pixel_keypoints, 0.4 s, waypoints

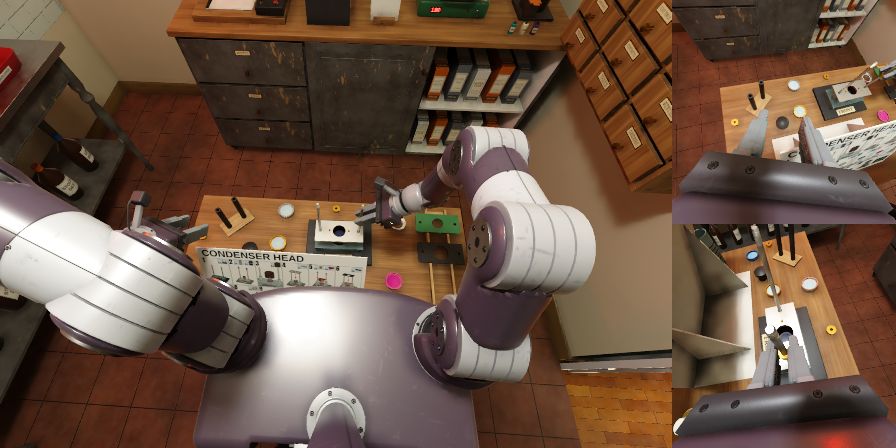R 70 -17 846, -71 26 65, 9 -89 46, 16. L -333 5 689, 30 -23 93, 90 39 -19, 44. Base. Head 3 63. Camera 933, 0 -45 -89

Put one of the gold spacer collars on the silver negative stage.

R554488566522508566521500556 L312524501369510501347494501 B500500500 E500500
